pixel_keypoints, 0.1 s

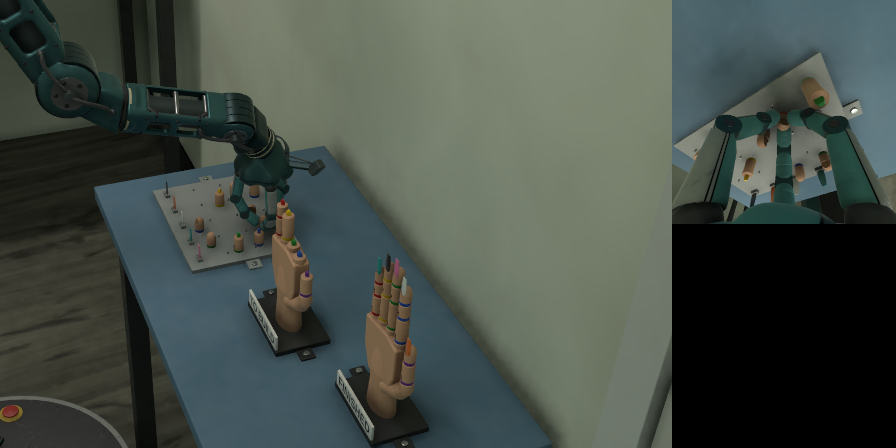R -127 -8 1820, -5 81 58, -63 43 -65, 10, tips 0 -14 151, 12 7 151, -11 6 150. Base. Camera 1088, 5 -81 -58

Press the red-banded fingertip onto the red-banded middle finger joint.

R427405500435483503418501497t500535475i461477462m538478463 B500500500
